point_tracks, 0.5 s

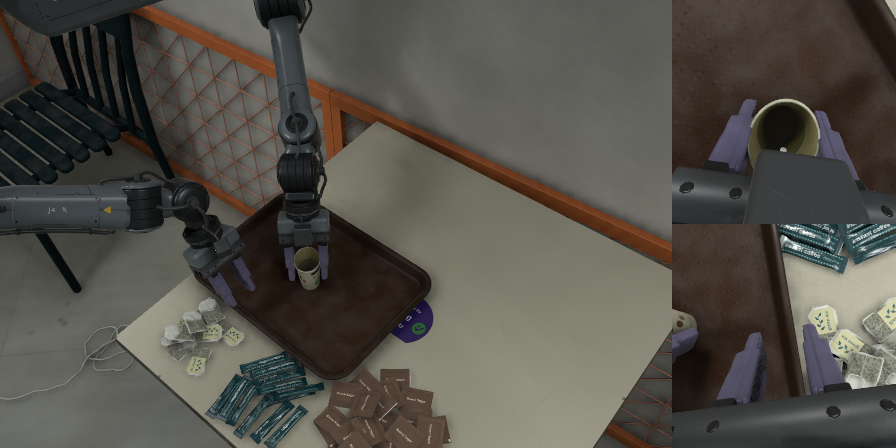R -181 125 1307, 38 80 46, -67 58 -46, 36. L -54 93 1377, 7 90 42, -100 5 4, 52. Base. Camera 1879, -7 -66 -75
0: (207.2, 239.1, 1.252)
1: (248.3, 281.0, 1.320)
2: (226.1, 299.9, 1.294)
10: (302.0, 214.7, 1.327)
11: (289.0, 271.5, 1.379)
12: (325.7, 269.6, 1.376)
base: (0.000, 0.000, 0.000)

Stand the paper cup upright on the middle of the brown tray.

0: (207.1, 239.1, 1.252)
1: (248.3, 281.0, 1.320)
2: (226.1, 299.8, 1.294)
10: (302.0, 215.1, 1.327)
11: (281.4, 272.2, 1.380)
12: (333.4, 269.6, 1.376)
